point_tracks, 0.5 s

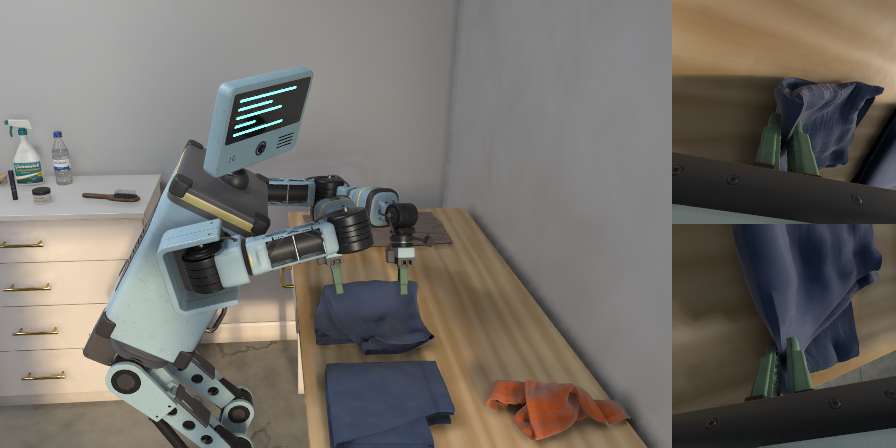R 8 181 1847, 19 98 2, 9 0 -100, 8. L 187 184 1859, 2 100 2, 10 2 -99, 8. Base. Camera 1772, 1 -92 -38
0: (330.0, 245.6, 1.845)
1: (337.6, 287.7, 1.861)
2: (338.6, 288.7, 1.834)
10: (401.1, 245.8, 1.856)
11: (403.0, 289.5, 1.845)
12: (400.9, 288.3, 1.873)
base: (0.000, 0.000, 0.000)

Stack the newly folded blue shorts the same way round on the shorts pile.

0: (331.7, 232.3, 1.799)
1: (339.0, 275.1, 1.820)
2: (340.0, 276.3, 1.796)
10: (405.2, 232.5, 1.808)
11: (406.4, 277.0, 1.807)
12: (404.5, 275.5, 1.831)
